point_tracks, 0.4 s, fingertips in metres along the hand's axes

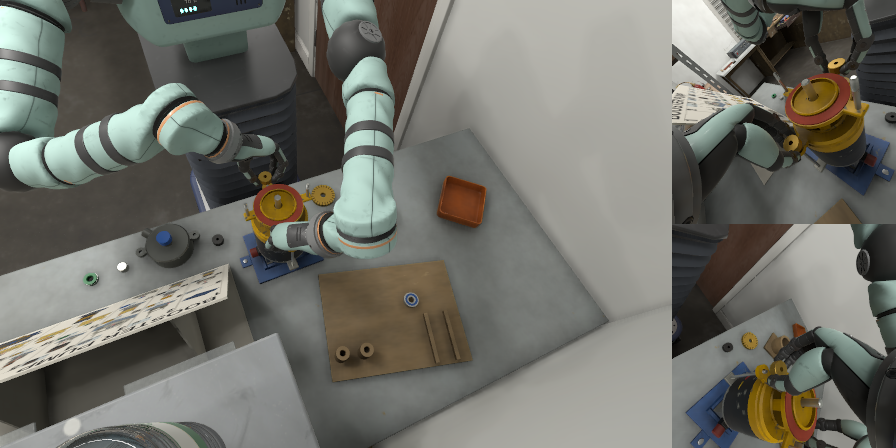R -127 -83 673, 2 59 81, 86 -42 29, 17, tips 13 25 105, 20 54 106, 5 54 105. L -75 34 638, -9 27 96, 100 1 9, 15, tips 12 -25 104, 21 -54 106, 5 -51 105. Base. Camera 760, 8 -45 -89
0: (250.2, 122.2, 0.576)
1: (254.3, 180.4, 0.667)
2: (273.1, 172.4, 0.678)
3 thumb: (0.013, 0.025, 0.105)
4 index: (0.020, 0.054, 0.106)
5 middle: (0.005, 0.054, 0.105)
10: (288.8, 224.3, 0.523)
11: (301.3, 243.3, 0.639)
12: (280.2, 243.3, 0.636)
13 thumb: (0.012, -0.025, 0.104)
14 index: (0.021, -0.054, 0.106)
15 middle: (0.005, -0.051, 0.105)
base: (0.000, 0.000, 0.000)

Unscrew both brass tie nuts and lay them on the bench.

0: (250.7, 122.3, 0.576)
1: (258.7, 178.7, 0.670)
2: (269.6, 174.1, 0.676)
3 thumb: (0.014, 0.039, 0.101)
4 index: (0.018, 0.046, 0.103)
5 middle: (0.005, 0.048, 0.103)
10: (295.0, 221.0, 0.524)
11: (297.0, 239.6, 0.640)
12: (285.4, 243.2, 0.636)
13 thumb: (0.015, -0.040, 0.100)
14 index: (0.019, -0.045, 0.103)
15 middle: (0.005, -0.048, 0.102)
